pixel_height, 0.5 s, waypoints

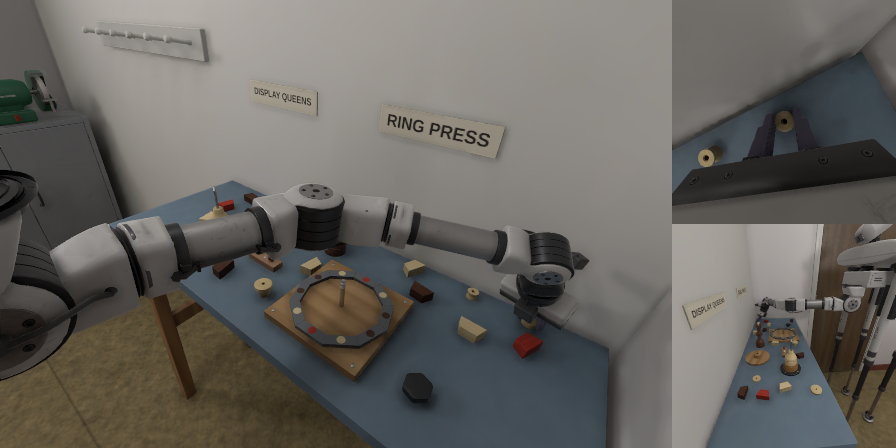R 418 481 452, 38 88 28, 61 -1 -79, 26. Base. Camera 498, 2 52 85, 100 -5 0

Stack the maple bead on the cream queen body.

R508297054500500500475 B500500500
